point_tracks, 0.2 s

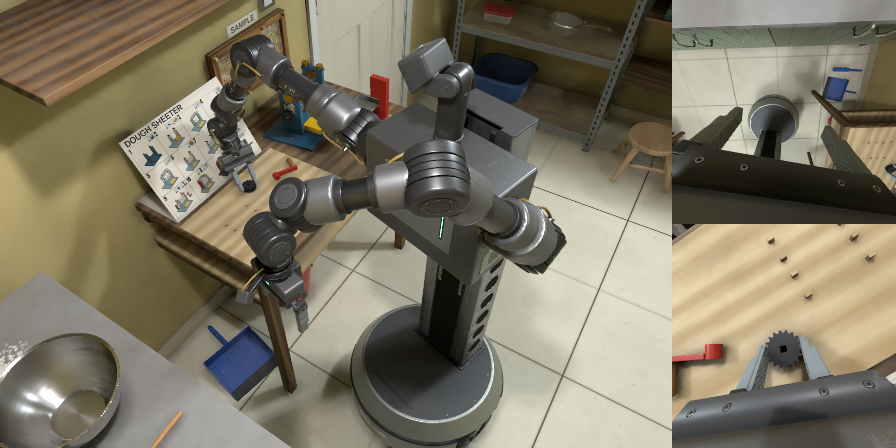R -294 -133 1765, 34 87 35, -80 46 -37, 43. L -104 167 1062, 5 68 73, -65 -53 54, 110. Base. Camera 1213, -5 -68 -73
0: (232.5, 150.2, 1.723)
1: (255.3, 179.2, 1.777)
2: (238.9, 187.4, 1.753)
10: (275.5, 269.2, 0.974)
11: (264.5, 286.7, 1.097)
12: (303.5, 326.5, 1.027)
base: (0.000, 0.000, 0.000)

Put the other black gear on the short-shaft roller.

0: (231.5, 141.4, 1.698)
1: (252.8, 171.7, 1.753)
2: (238.6, 178.6, 1.734)
10: (275.5, 269.1, 0.974)
11: (264.6, 286.6, 1.097)
12: (303.5, 326.4, 1.027)
